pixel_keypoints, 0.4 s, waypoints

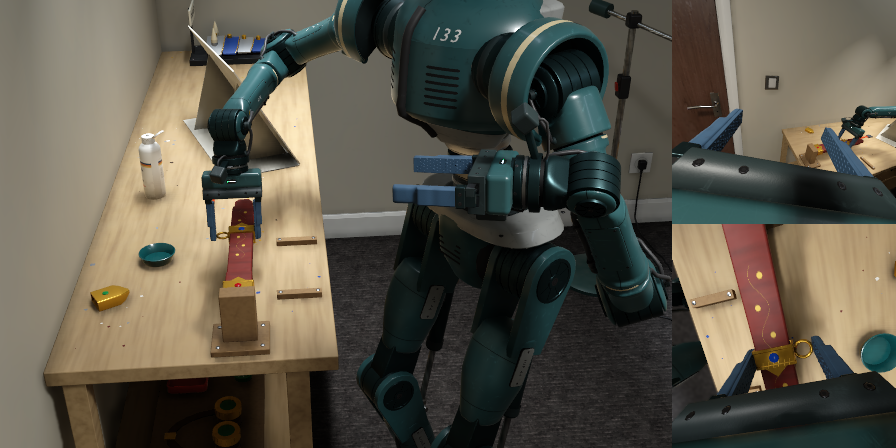R -194 17 1665, 3 96 27, -100 5 -6, 74. L 95 -56 1049, -96 -5 28, 28 -35 89, 110. Base. Camera 890, -2 -88 -48

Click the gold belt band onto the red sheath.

R393451452421545453375548453 L676436500 B500500500
